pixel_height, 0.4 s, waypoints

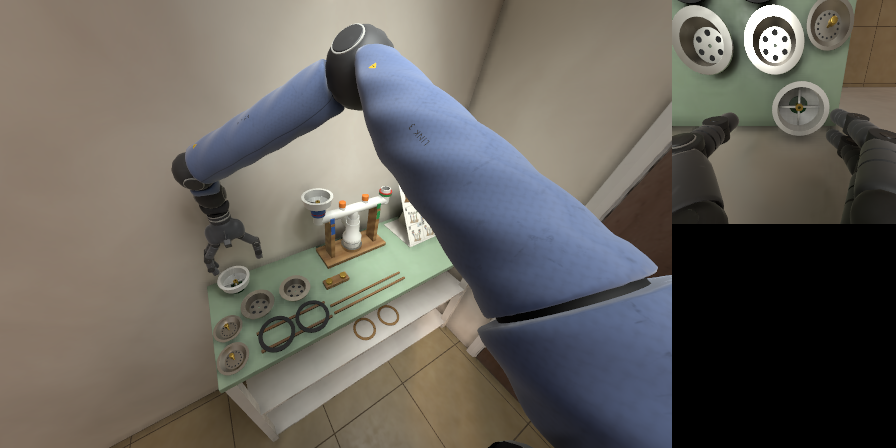R -342 580 530, 0 100 0, -91 0 -42, 120, tips 0 -72 176, 15 71 178, -15 71 178. Base. Head -8 38. Camera 719, 0 62 78, 100 0 0

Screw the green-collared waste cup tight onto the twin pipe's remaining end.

R229267112501494501501t500500500i500500500m500500500 B500500500 E501500
